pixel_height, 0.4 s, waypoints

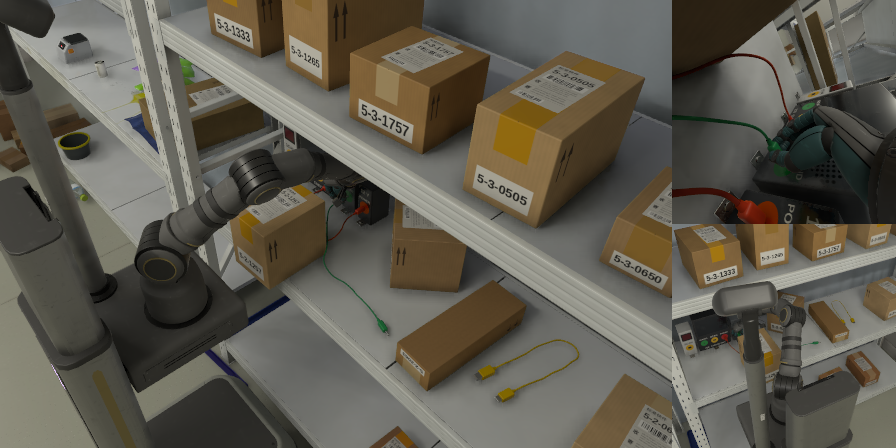R 7 974 1214, 22 95 21, -67 0 74, 7, tips 13 29 104, 19 48 106, 7 48 105. Base. Camera 1029, 0 66 75, 100 0 0

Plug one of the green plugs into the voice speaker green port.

R343196056500499500493t505536478i497480490m497480489 B500500500
